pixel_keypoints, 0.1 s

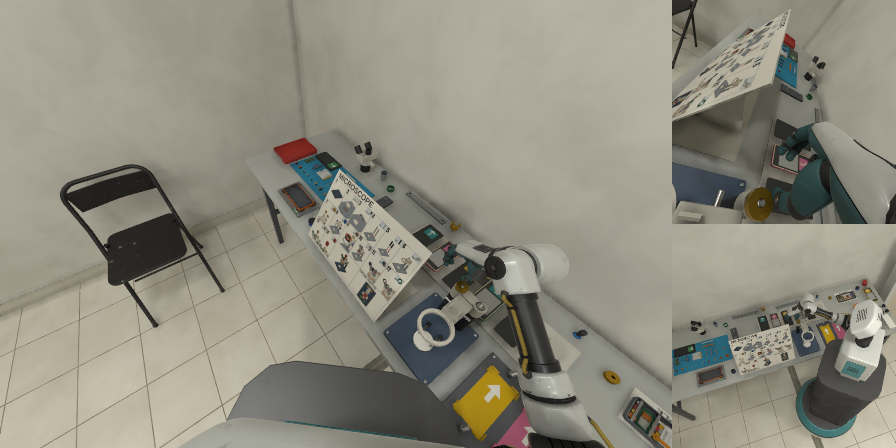R 334 131 675, 0 65 76, -33 -72 61, 42, tips 9 23 123, 24 79 126, 7 79 126, -10 40 66, -22 39 59. Base. Camera 783, 0 -65 -76

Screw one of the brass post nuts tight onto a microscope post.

R642541481631595478614561488t501489501i500500499m500500500r500500500l500500500 B500500500
